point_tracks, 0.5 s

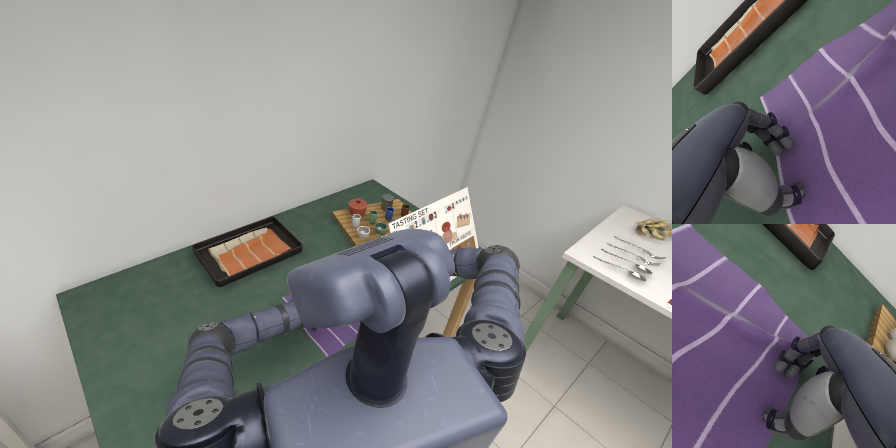R 72 231 1286, -7 80 60, -65 -49 58, 39, tips 15 19 124, 24 72 126, 7 72 125, -10 40 66, -21 39 60. L -84 302 1172, -8 79 61, 60 53 -61, 38, tips 15 -19 124, 24 -71 125, 6 -72 126, -10 -40 66, -21 -39 60. Base. Camera 1760, 7 -80 -59
0: (360.0, 265.0, 1.215)
1: (361.9, 295.9, 1.269)
2: (350.2, 285.7, 1.303)
3: (0.015, 0.019, 0.124)
4: (0.024, 0.072, 0.126)
5: (0.007, 0.072, 0.125)
6: (-0.010, 0.040, 0.066)
7: (-0.021, 0.039, 0.060)
10: (309.7, 294.0, 1.100)
11: (313.3, 326.4, 1.155)
12: (303.1, 313.8, 1.190)
13: (0.015, -0.019, 0.124)
14: (0.024, -0.071, 0.125)
15: (0.006, -0.072, 0.126)
16: (-0.010, -0.040, 0.066)
17: (-0.021, -0.039, 0.060)
base: (0.000, 0.000, 0.000)

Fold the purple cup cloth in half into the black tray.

0: (360.5, 266.0, 1.217)
1: (358.1, 293.2, 1.283)
2: (354.1, 289.7, 1.295)
3: (0.018, 0.051, 0.115)
4: (0.022, 0.052, 0.121)
5: (0.006, 0.055, 0.120)
6: (-0.010, 0.040, 0.063)
7: (-0.021, 0.039, 0.057)
10: (309.6, 294.7, 1.101)
11: (311.0, 324.5, 1.164)
12: (304.5, 316.4, 1.186)
13: (0.015, -0.028, 0.124)
14: (0.023, -0.065, 0.125)
15: (0.006, -0.065, 0.125)
16: (-0.010, -0.041, 0.065)
